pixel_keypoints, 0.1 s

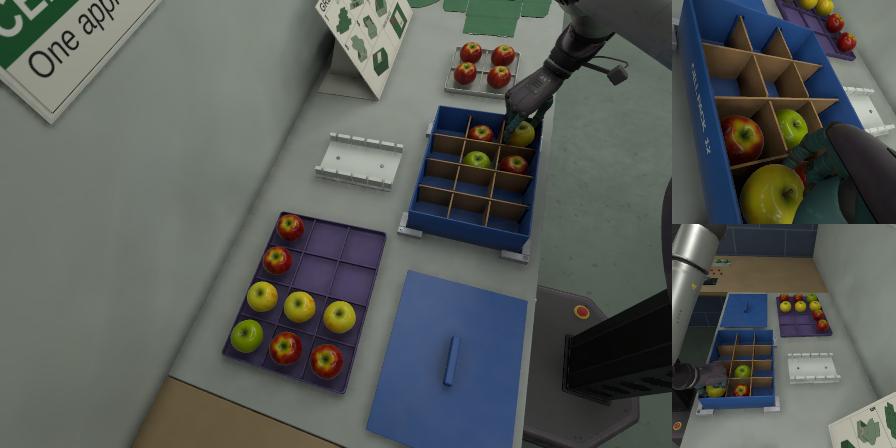R 428 -217 852, 16 47 87, -88 46 -9, 37, tips 15 12 124, 15 83 125, 6 45 63, -10 42 56, -22 42 51. Base. Camera 770, -13 -48 -87

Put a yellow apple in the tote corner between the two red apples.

R696311524688363521672374523t500507500i500493499m500500500r500500500l500500500
